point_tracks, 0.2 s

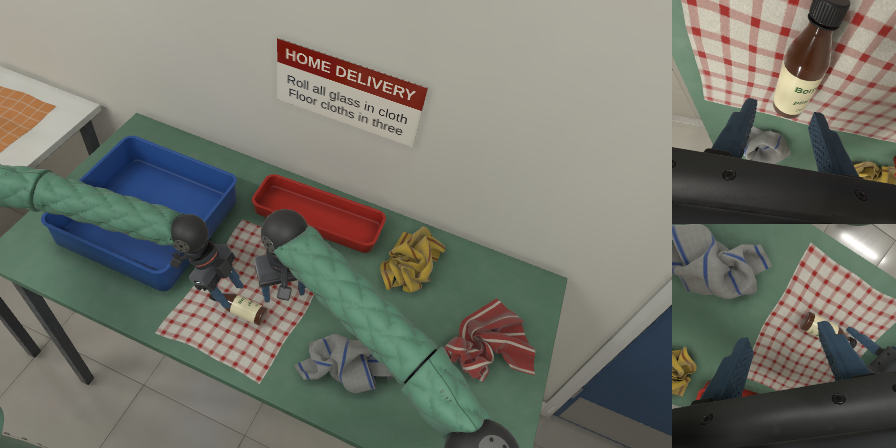R -111 146 1179, -8 63 78, -96 17 -23, 65. L -259 173 1364, 36 73 59, 40 -69 60, 52. Camera 2140, 8 -62 -78
0: (283.5, 259.1, 1.086)
1: (302.4, 287.3, 1.189)
2: (263.6, 295.2, 1.169)
10: (206.7, 259.4, 1.293)
11: (238.1, 281.6, 1.385)
12: (223.0, 304.0, 1.342)

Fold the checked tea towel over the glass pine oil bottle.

0: (276.4, 271.8, 1.102)
1: (293.3, 296.7, 1.208)
2: (259.5, 308.4, 1.183)
10: (200.1, 261.3, 1.280)
11: (229.2, 283.5, 1.376)
12: (214.4, 305.4, 1.334)
